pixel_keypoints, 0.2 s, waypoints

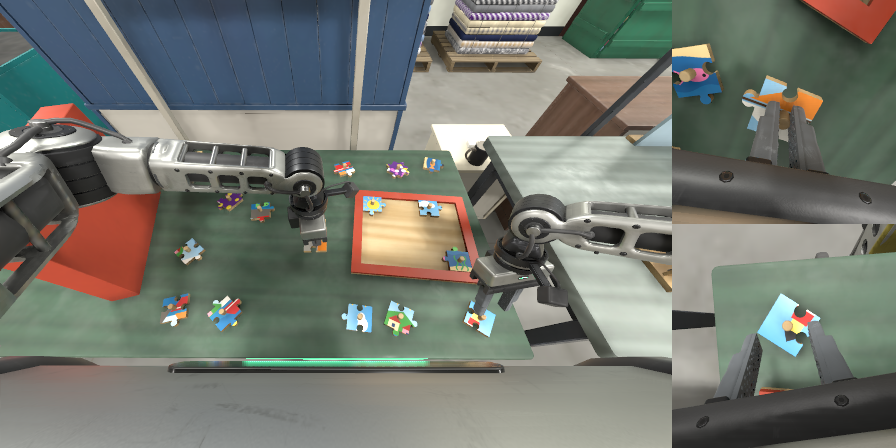R 317 165 453, 6 83 55, -99 13 -9, 44. L -47 33 527, 2 54 84, 16 83 -54, 10. Base. Head 0 57. Camera 533, 0 -55 -84

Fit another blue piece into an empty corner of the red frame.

R676555500 L471486549477534544477523534 B500500500
